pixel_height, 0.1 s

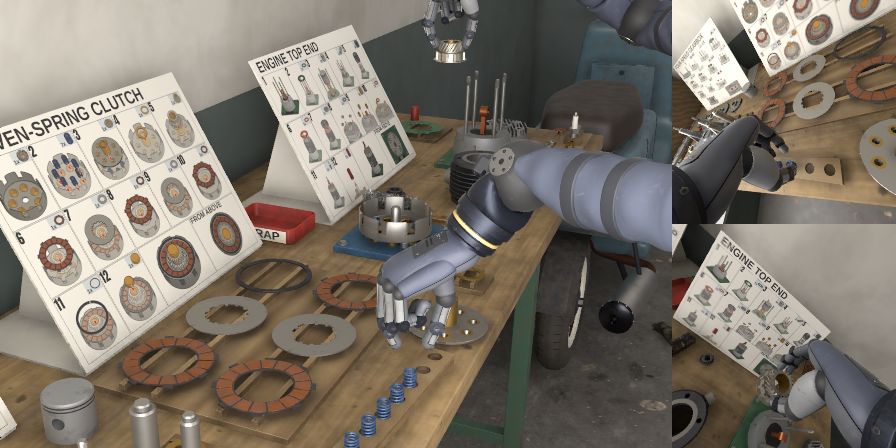R 211 267 1565, 0 100 0, -93 0 36, 38, tips 15 19 124, 24 72 125, 6 73 125, -10 43 56, -22 42 51. L 84 467 822, 0 100 0, 100 0 0, 11, tips 15 -29 124, 15 -65 126, 6 -43 74, -10 -40 66, -22 -39 60. Base. Camera 532, 0 37 93, 100 0 0

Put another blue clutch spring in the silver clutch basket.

R450040265500500500485t502528492i498486497m500486496r500499500l501499501 L410342064499499501501t500500500i500500500m500500500r500500500l500500499 B500500500
